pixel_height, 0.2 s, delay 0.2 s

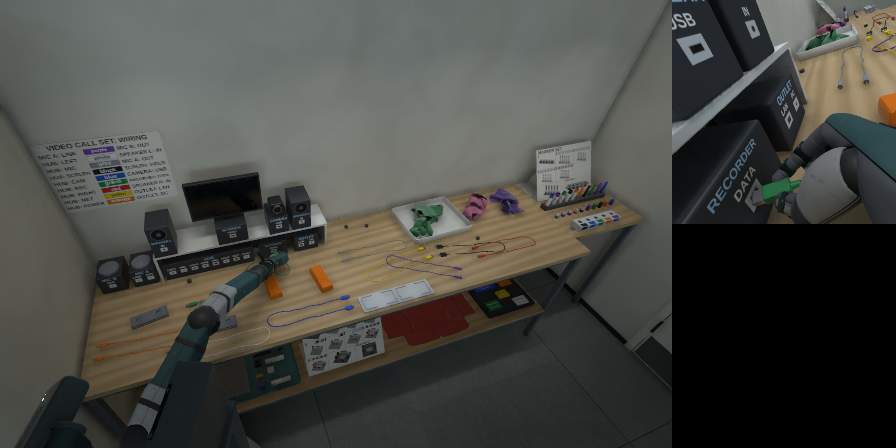R -238 1232 1194, -33 49 81, 94 9 33, 0, tips 5 41 120, 16 60 126, 7 45 63. Base. Camera 1282, 2 66 75, 100 -3 0

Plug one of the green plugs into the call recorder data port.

R273253045500499500500t513524490i507465482m500500500 B500500500
